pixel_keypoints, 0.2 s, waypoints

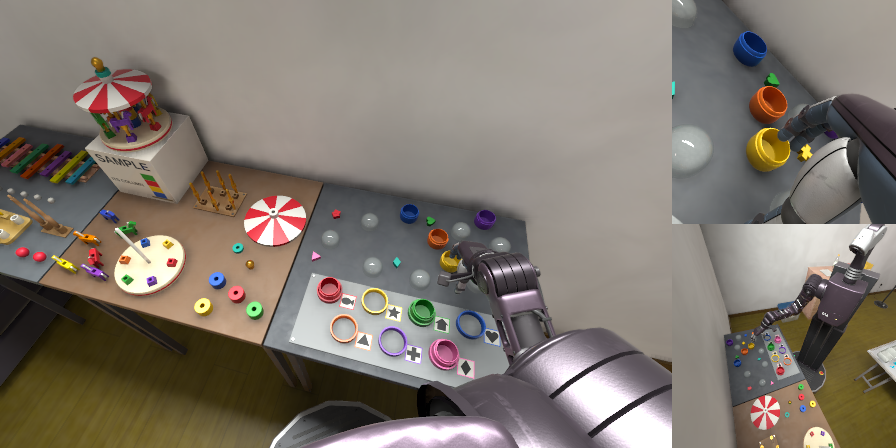R 253 99 664, 1 57 82, 17 -81 57, 67, tips 13 -1 105, 20 79 105, 5 79 106, -8 34 55, -18 33 50. Base. Head -20 54. Camera 679, 0 -58 -81

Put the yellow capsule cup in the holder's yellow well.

R640501537617573537622527527m500500500r500500499l500500500 B500500500 E501500
